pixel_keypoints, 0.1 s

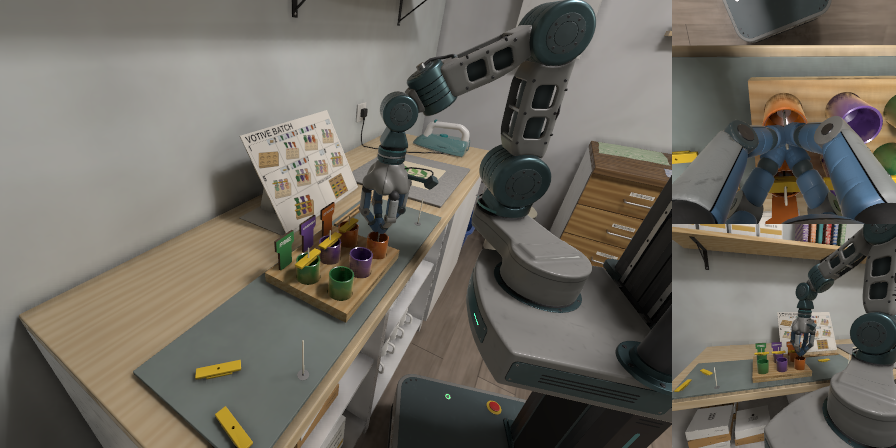R 107 2 779, -7 87 48, -97 5 -22, 0, tips 0 -7 157, 10 0 158, 0 10 158, -6 0 157. Camera 520, 5 -85 -52

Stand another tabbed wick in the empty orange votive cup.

R551433504547502504539503504t500508496i484502490m500482489r514502491
